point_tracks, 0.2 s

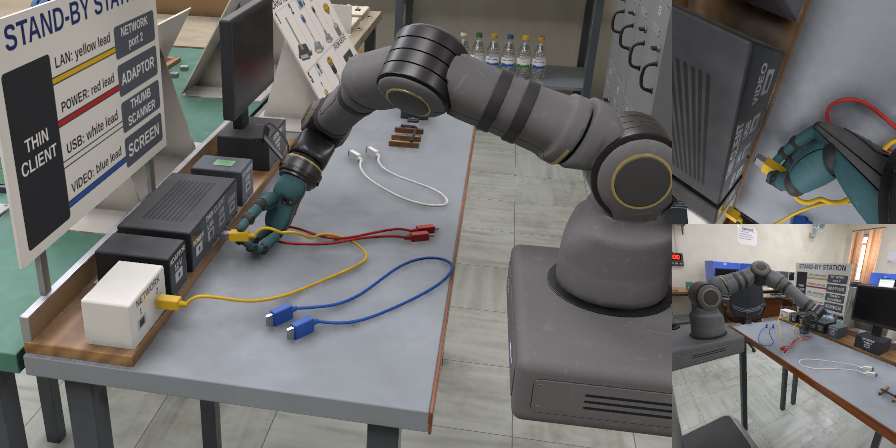R -130 15 1159, -57 41 -71, 2 87 49, 8, tips 14 27 104, 18 48 105, 3 48 105. Base. Camera 552, 2 -90 -43
0: (294.6, 200.7, 1.244)
1: (242.7, 224.9, 1.152)
2: (244.1, 242.1, 1.165)
3: (0.014, 0.027, 0.104)
4: (0.018, 0.048, 0.105)
5: (0.003, 0.048, 0.105)
base: (0.000, 0.000, 0.000)

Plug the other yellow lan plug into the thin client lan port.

0: (288.5, 201.0, 1.247)
1: (236.1, 227.5, 1.156)
2: (237.1, 239.7, 1.166)
3: (0.014, 0.039, 0.100)
4: (0.017, 0.041, 0.102)
5: (0.004, 0.043, 0.102)
